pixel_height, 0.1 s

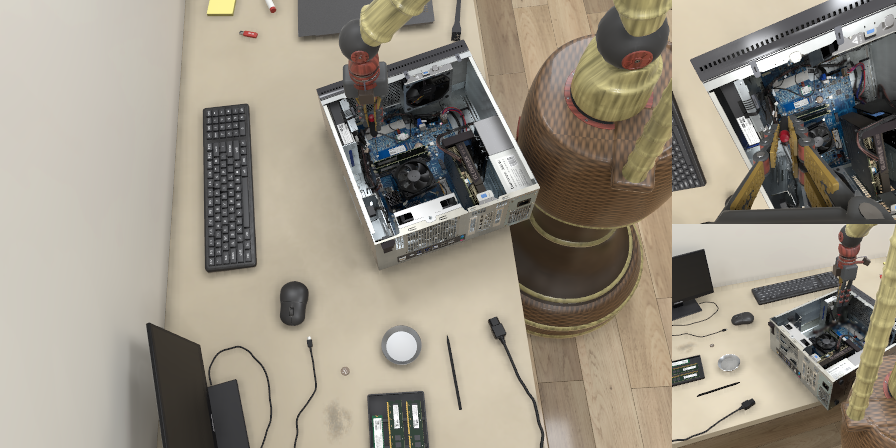R -77 1348 875, 1 100 0, 100 -1 0, 14. Camera 1541, -11 90 41, 99 12 0

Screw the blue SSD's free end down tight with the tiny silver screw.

R371118192500550501486
